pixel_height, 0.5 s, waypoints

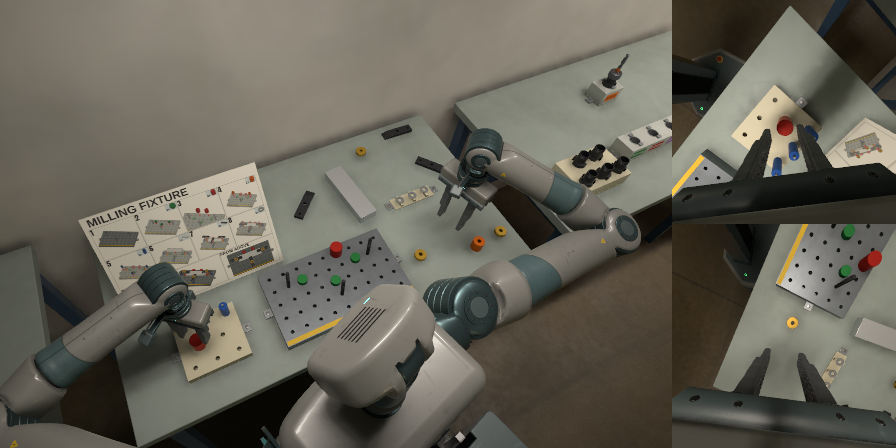R 338 970 665, -2 100 -1, -69 -1 72, 49. L -293 1045 369, 0 100 -1, -97 0 24, 47. Base. Camera 1136, 3 83 55, 100 -4 0

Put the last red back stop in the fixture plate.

R493216157500515498500 L193334091 B500500500
